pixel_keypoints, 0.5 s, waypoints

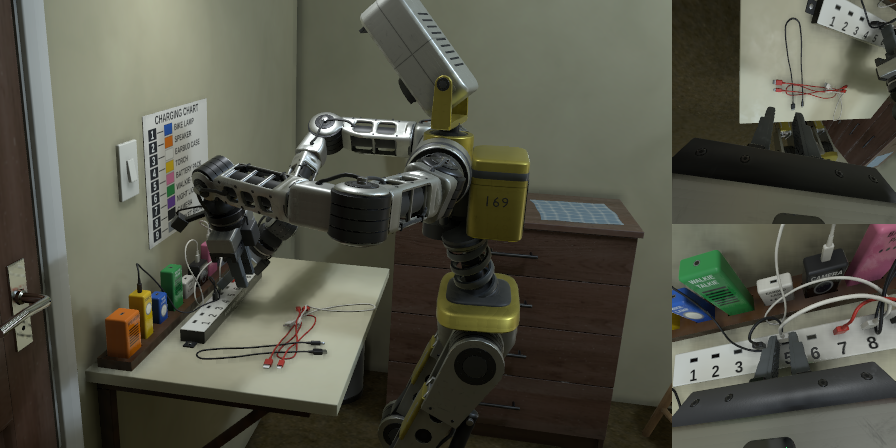R -261 135 1623, -67 66 34, 20 -29 94, 15. L -167 92 1258, 15 81 57, 20 -59 78, 26. Base. Camera 672, 3 -96 -29

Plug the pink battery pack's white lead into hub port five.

R422547503388598508391593499 B500500500
